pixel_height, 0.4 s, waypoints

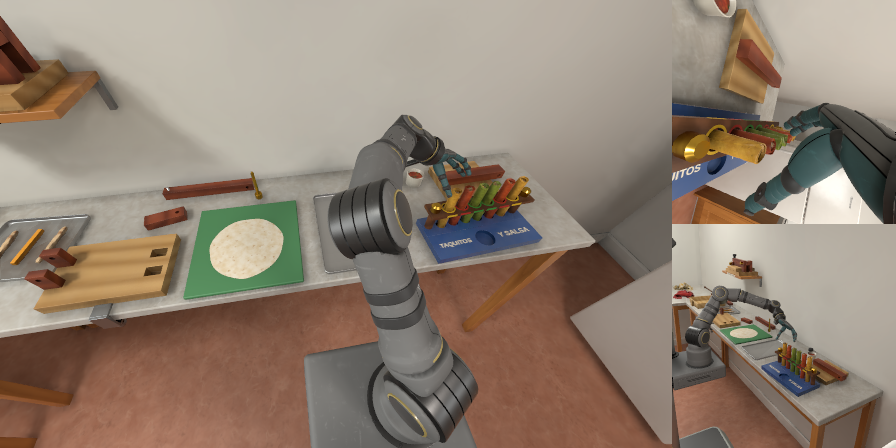R 308 448 513, 56 71 -43, 63 -2 78, 81, tips 13 -11 103, 18 89 104, 4 90 105. Base. Head -10 50. Camera 630, 0 77 64, 100 0 0

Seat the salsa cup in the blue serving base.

R453179182510510511494t500506501i500493501m500495500 B500500500 E500500
